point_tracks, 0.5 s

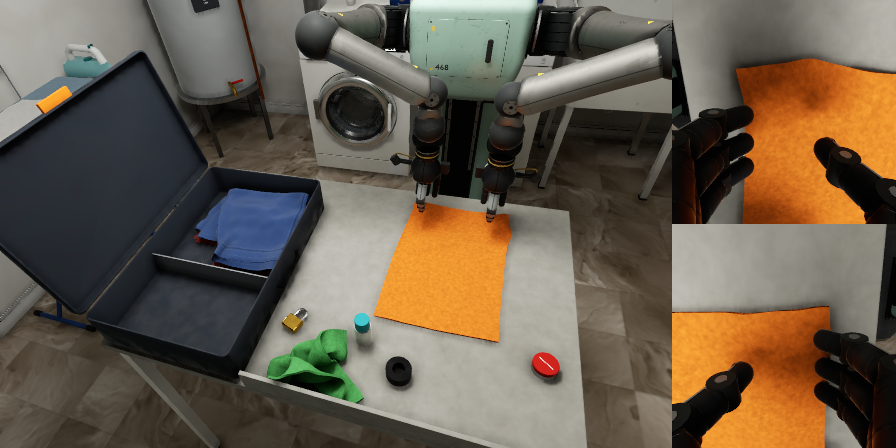R 244 -70 1159, 10 69 71, 34 -70 63, 47, tips 0 -33 145, 23 31 146, 0 31 146, -23 31 146. L 409 -42 1103, 12 70 71, -35 70 -63, 46, tips 0 32 145, 23 -31 147, 0 -31 147, -23 -31 147. Base. Camera 853, -10 -71 -70
0: (425.5, 163.1, 1.073)
1: (420.6, 205.8, 1.138)
2: (425.7, 189.9, 1.179)
3: (0.000, -0.033, 0.145)
4: (0.023, 0.031, 0.146)
5: (0.000, 0.031, 0.146)
6: (-0.023, 0.031, 0.146)
10: (497.8, 171.4, 1.018)
11: (489.1, 215.7, 1.082)
12: (492.1, 198.8, 1.124)
13: (0.000, 0.032, 0.145)
14: (0.023, -0.031, 0.147)
15: (0.000, -0.031, 0.147)
16: (-0.023, -0.031, 0.147)
base: (0.000, 0.000, 0.000)

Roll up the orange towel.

0: (430.0, 173.2, 1.093)
1: (425.1, 214.0, 1.160)
2: (429.9, 197.7, 1.201)
3: (0.000, -0.034, 0.144)
4: (0.023, 0.030, 0.146)
5: (0.000, 0.032, 0.146)
6: (-0.023, 0.032, 0.146)
10: (500.0, 183.1, 1.035)
11: (491.3, 225.5, 1.102)
12: (494.2, 208.1, 1.142)
15: (0.000, -0.030, 0.147)
16: (-0.023, -0.031, 0.146)
base: (0.000, 0.000, 0.001)
